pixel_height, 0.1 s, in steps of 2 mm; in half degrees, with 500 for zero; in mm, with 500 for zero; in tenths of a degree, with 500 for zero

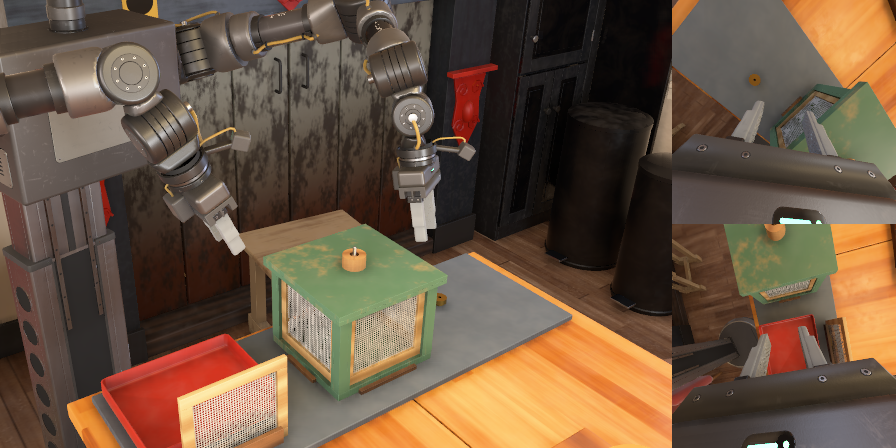R -147 519 948, 34 91 25, 59 0 -81, 40. L 173 612 1169, 17 97 -16, -35 -9 -93, 55. Base. Camera 1714, 1 46 89, 100 -2 0

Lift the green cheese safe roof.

R226237598 L416219564498520495500 B500500500
